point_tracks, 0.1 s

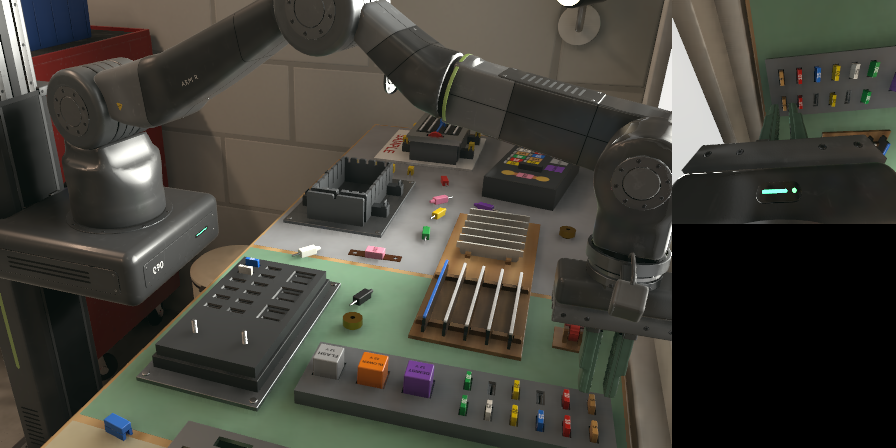R 262 156 633, -1 90 43, -96 -13 26, 13. Base. Camera 466, 0 -90 -43
0: (621.2, 274.9, 0.581)
1: (614.5, 382.1, 0.628)
2: (579.7, 375.6, 0.637)
base: (0.000, 0.000, 0.000)

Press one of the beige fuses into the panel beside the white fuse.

0: (621.2, 274.8, 0.581)
1: (614.5, 381.9, 0.628)
2: (579.7, 375.5, 0.637)
